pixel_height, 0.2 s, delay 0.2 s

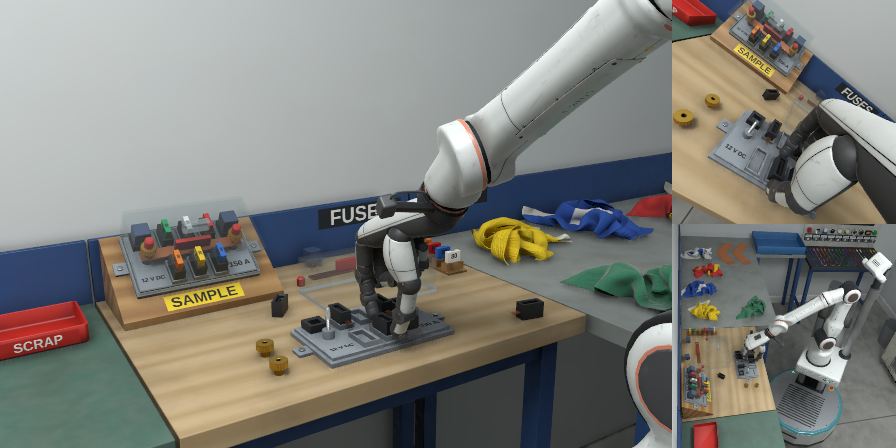R 63 372 881, -4 100 4, -50 -5 86, 25, tips 21 36 177, 21 99 179, 9 64 89, -14 60 80, -31 60 72. Base. Camera 415, 0 26 97, 100 2 0

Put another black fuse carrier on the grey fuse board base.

R384314044500500500506t500496500i500504500m499498515r500497511l501497508 B500500500
